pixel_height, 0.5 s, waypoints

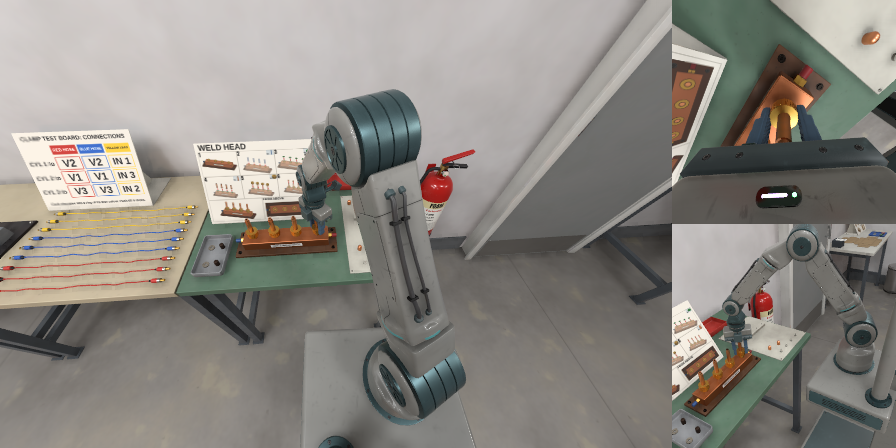R -66 603 497, 0 100 0, 69 0 -72, 35. Base. Head -2 50. Camera 678, 0 76 65, 100 0 0

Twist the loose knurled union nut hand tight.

R316226074500628500490 B500500500 E501500
